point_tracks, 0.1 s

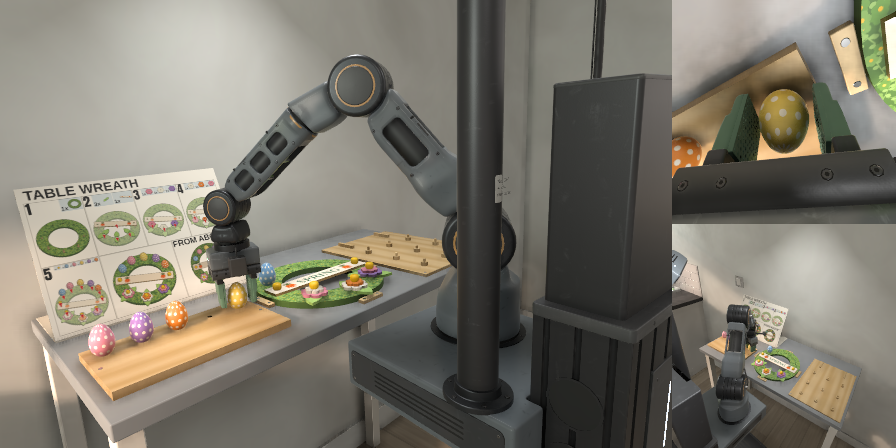R -200 147 912, 6 98 21, 91 -13 39, 48. Base. Camera 347, -6 -98 -21
0: (230.3, 238.3, 0.887)
1: (219.3, 299.2, 0.899)
2: (253.0, 292.5, 0.926)
base: (0.000, 0.000, 0.000)

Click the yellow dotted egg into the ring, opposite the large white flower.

0: (230.2, 238.4, 0.887)
1: (224.5, 298.2, 0.903)
2: (247.8, 293.5, 0.921)
